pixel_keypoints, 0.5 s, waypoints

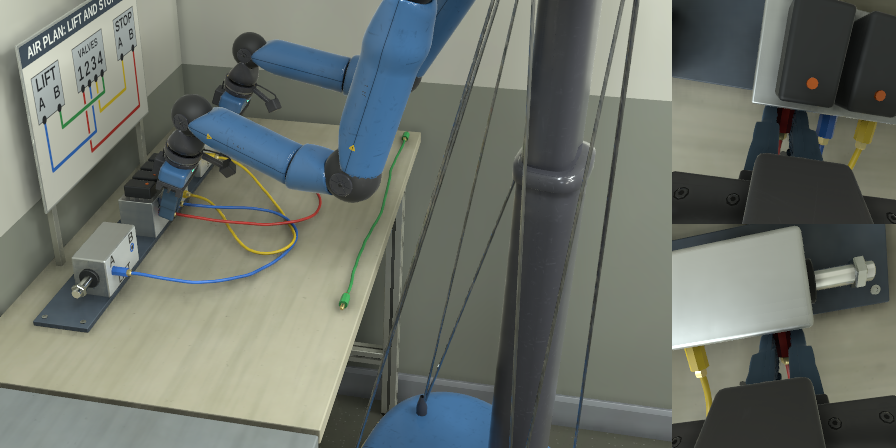R -249 -192 2071, -31 78 55, 21 -51 84, 14. L -321 -28 1787, -29 74 60, 21 -56 80, 14. Base. Camera 925, 0 -87 -50

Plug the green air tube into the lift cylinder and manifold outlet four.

R403302500386378496394363503 L347404499340465503330488495 B499500500
